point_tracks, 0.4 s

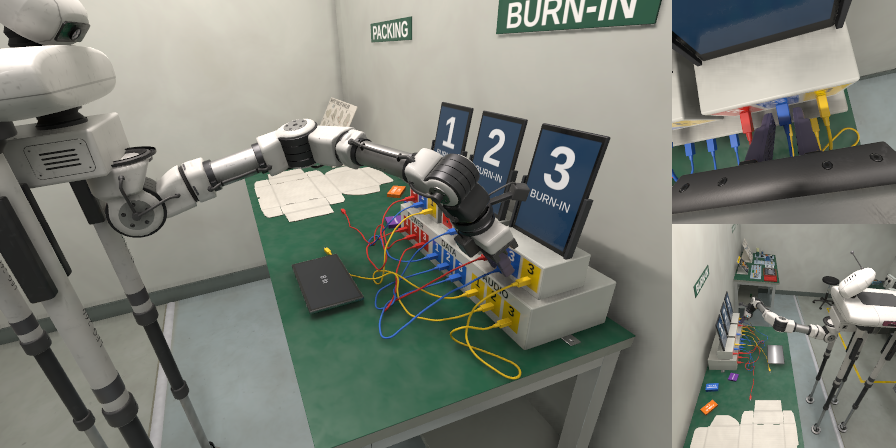R 310 77 692, 57 66 49, 29 40 -87, 24. Base. Camera 546, -10 -89 -45
0: (475.5, 221.9, 0.633)
1: (492.0, 258.2, 0.711)
2: (507.7, 269.8, 0.673)
base: (0.000, 0.000, 0.000)

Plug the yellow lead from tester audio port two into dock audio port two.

0: (467.9, 213.0, 0.626)
1: (485.0, 250.5, 0.705)
2: (500.7, 261.7, 0.667)
